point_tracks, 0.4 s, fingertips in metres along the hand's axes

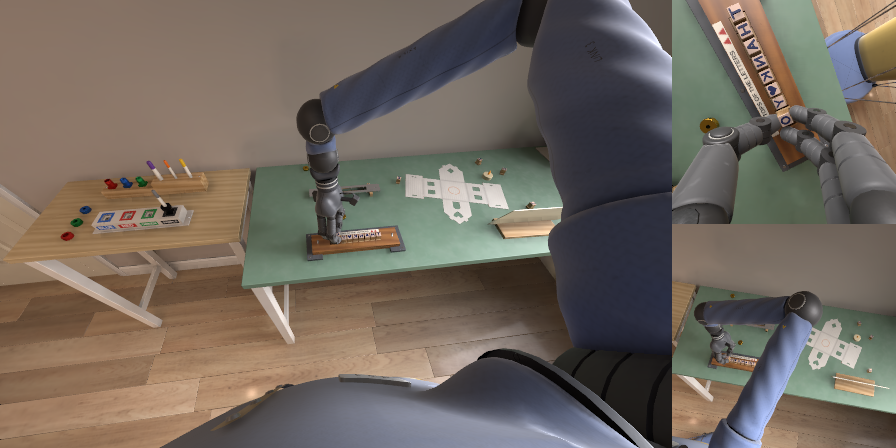R -3 29 779, 11 73 67, -38 66 -66, 3, tips 0 -14 176, 15 16 178, -15 6 176. Base. Camera 1483, 0 -62 -78
0: (329.3, 202.3, 0.699)
1: (335.5, 229.8, 0.786)
2: (332.7, 234.6, 0.771)
3 thumb: (0.000, -0.014, 0.176)
4 index: (0.015, 0.016, 0.178)
5 middle: (-0.015, 0.006, 0.176)
base: (0.000, 0.000, 0.000)

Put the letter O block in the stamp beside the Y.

0: (324.8, 203.3, 0.705)
1: (334.7, 231.0, 0.788)
2: (332.4, 235.3, 0.775)
3 thumb: (0.000, -0.010, 0.175)
4 index: (0.015, 0.006, 0.174)
5 middle: (-0.015, 0.005, 0.176)
